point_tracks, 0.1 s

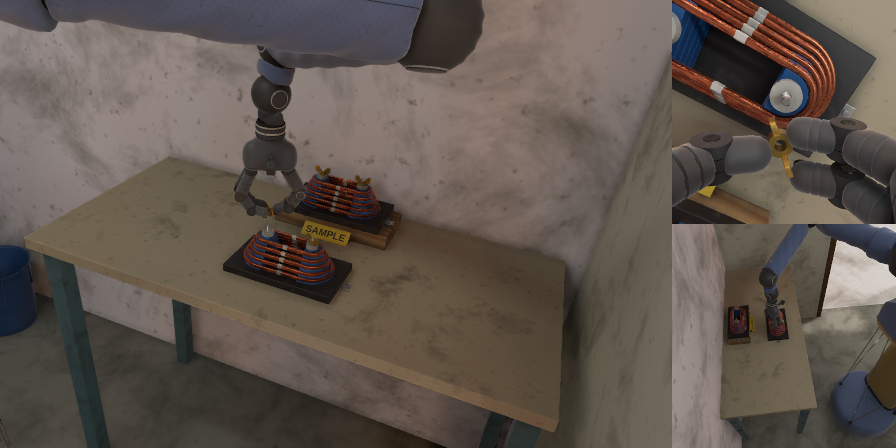R -146 -25 1168, -8 85 52, -99 -4 -10, 10, tips 0 -19 159, 15 11 161, -15 15 159. Base. Camera 702, 9 -86 -51
0: (268.9, 160.9, 1.106)
1: (274.6, 211.5, 1.169)
2: (260.9, 211.0, 1.166)
3: (0.000, -0.019, 0.159)
4: (0.015, 0.011, 0.161)
5: (-0.015, 0.015, 0.159)
base: (0.000, 0.000, 0.000)

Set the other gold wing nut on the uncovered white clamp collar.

0: (269.4, 163.0, 1.101)
1: (271.9, 213.9, 1.163)
2: (262.6, 213.4, 1.161)
3: (0.000, -0.015, 0.157)
4: (0.015, 0.004, 0.157)
5: (-0.015, 0.013, 0.159)
